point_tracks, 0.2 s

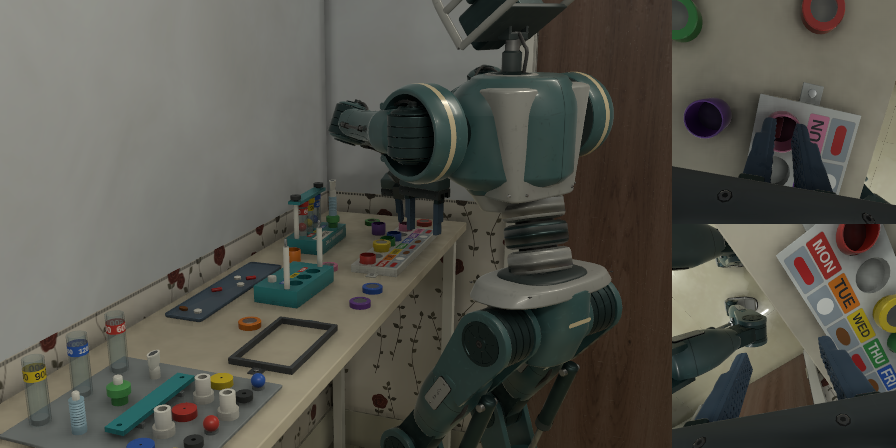R 201 7 1736, 2 97 25, -72 -16 67, 64. L 187 -17 2024, 11 87 48, 93 9 -37, 17. Base. Camera 557, -1 -97 -26
0: (423.5, 174.4, 1.706)
1: (437.9, 229.0, 1.708)
2: (408.5, 223.0, 1.764)
10: (401.9, 176.1, 1.967)
11: (411.7, 217.2, 2.018)
12: (398.4, 216.1, 2.031)
base: (0.000, 0.000, 0.000)

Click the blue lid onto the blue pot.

10: (401.9, 175.9, 1.967)
11: (411.6, 217.1, 2.017)
12: (398.3, 215.9, 2.031)
